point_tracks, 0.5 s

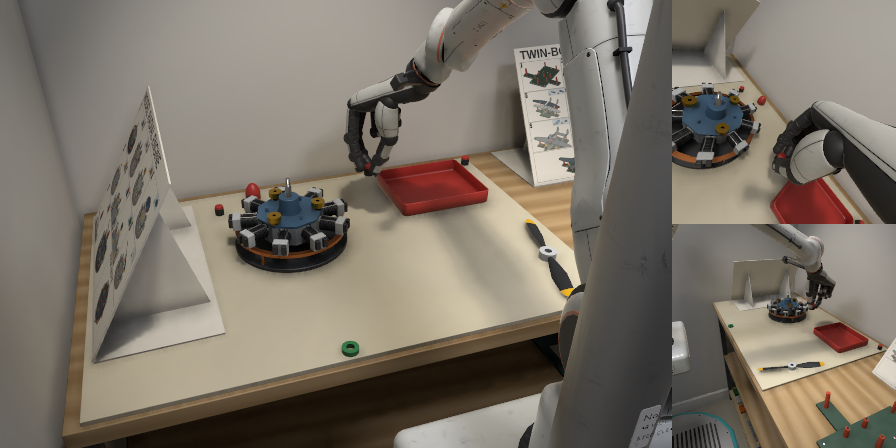R 65 -116 1161, -7 87 49, -70 -39 60, 7, tips 22 53 177, 34 80 177, 9 82 178, -14 60 80, -31 59 72. Base. Camera 628, -2 -86 -52
0: (375.1, 101.6, 1.102)
1: (374.1, 164.7, 1.153)
2: (363.8, 160.1, 1.169)
3: (0.022, 0.053, 0.177)
4: (0.034, 0.080, 0.177)
5: (0.009, 0.082, 0.178)
6: (-0.014, 0.060, 0.080)
7: (-0.031, 0.059, 0.072)
base: (0.000, 0.000, 0.000)

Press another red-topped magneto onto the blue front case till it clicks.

0: (313.6, 106.3, 1.061)
1: (315.5, 171.4, 1.112)
2: (306.0, 168.9, 1.120)
3: (0.023, 0.066, 0.173)
4: (0.032, 0.075, 0.176)
5: (0.008, 0.076, 0.175)
6: (-0.014, 0.060, 0.079)
